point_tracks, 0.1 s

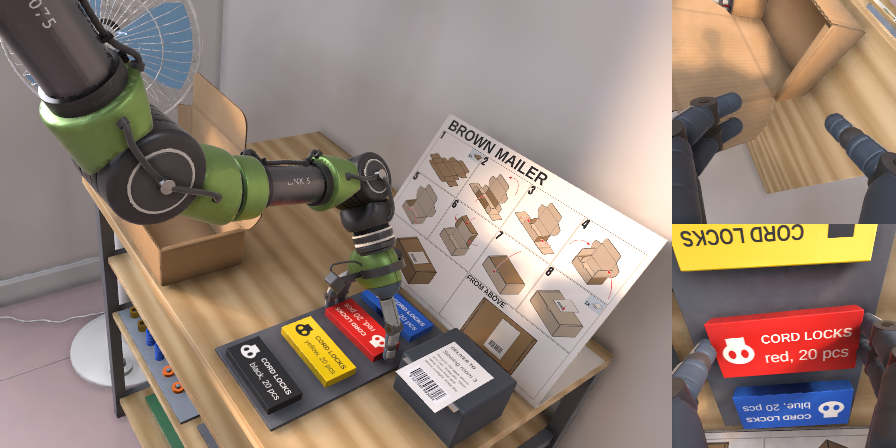R 40 159 911, -15 82 56, -62 -52 59, 115, tips 0 -66 146, 12 66 148, -12 66 147. L -396 -187 1070, 64 74 19, -70 46 55, 69, tips 0 44 145, 12 -43 147, -12 -43 147. Base. Camera 1433, 15 -82 -56
0: (375.2, 264.8, 0.844)
1: (389.5, 352.0, 0.871)
2: (334.2, 298.6, 0.951)
3: (0.000, -0.066, 0.146)
4: (0.012, 0.066, 0.148)
5: (-0.012, 0.066, 0.147)
10: (72.8, 70.0, 1.047)
11: (108.8, 134.6, 1.094)
12: (132.5, 107.7, 1.045)
13: (0.000, 0.044, 0.145)
14: (0.012, -0.043, 0.147)
15: (-0.012, -0.043, 0.147)
base: (0.000, 0.000, 0.000)

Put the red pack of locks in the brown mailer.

0: (376.3, 255.9, 0.837)
1: (387.4, 340.9, 0.868)
2: (337.7, 293.6, 0.939)
3: (0.000, -0.057, 0.148)
4: (0.012, 0.059, 0.149)
5: (-0.012, 0.057, 0.149)
10: (72.7, 70.0, 1.046)
11: (108.7, 134.6, 1.094)
12: (132.4, 107.7, 1.045)
